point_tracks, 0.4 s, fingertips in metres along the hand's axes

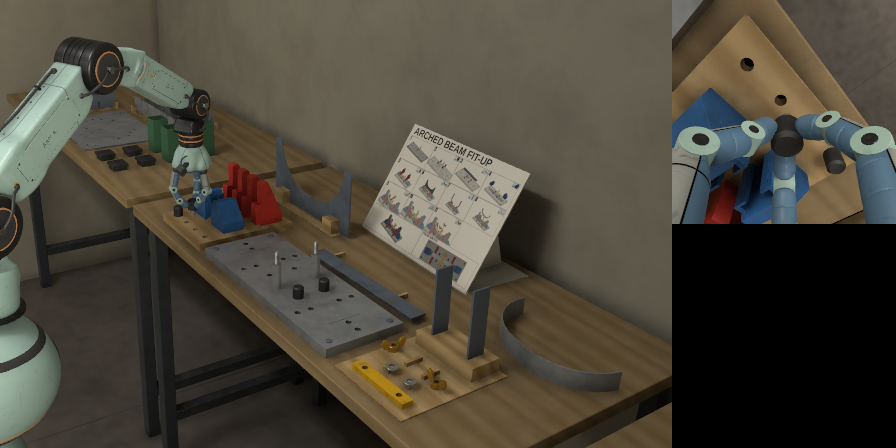R -354 -56 1978, -4 91 41, -81 -27 52, 17, tips 0 -14 146, 16 9 146, -14 9 145. Base. Camera 1706, 4 -92 -40
0: (190.6, 154.7, 1.929)
1: (197.6, 202.5, 1.969)
2: (187.1, 198.7, 1.988)
3 thumb: (0.000, -0.014, 0.146)
4 index: (0.016, 0.009, 0.146)
5 middle: (-0.014, 0.009, 0.145)
base: (0.000, 0.000, 0.000)

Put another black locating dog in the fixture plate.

0: (217.7, 157.9, 1.855)
1: (224.9, 208.5, 1.888)
2: (212.7, 202.7, 1.918)
3 thumb: (0.000, 0.015, 0.126)
4 index: (-0.021, -0.013, 0.114)
5 middle: (0.022, -0.012, 0.114)
